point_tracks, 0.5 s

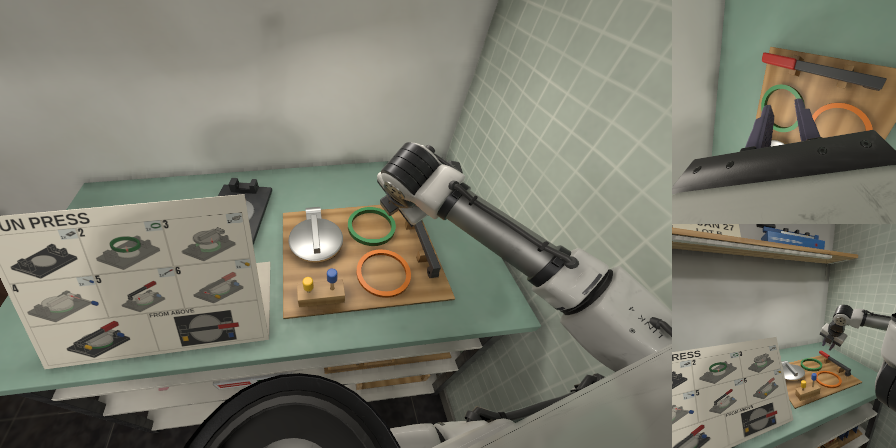R 142 -40 640, 16 15 97, 55 80 -22, 30. Base. Camera 609, 0 -66 -75
0: (404.5, 190.0, 0.523)
1: (393.8, 195.5, 0.646)
2: (407.8, 213.7, 0.635)
base: (0.000, 0.000, 0.000)

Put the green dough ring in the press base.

0: (396.0, 206.5, 0.602)
1: (386.3, 212.8, 0.725)
2: (406.5, 218.8, 0.713)
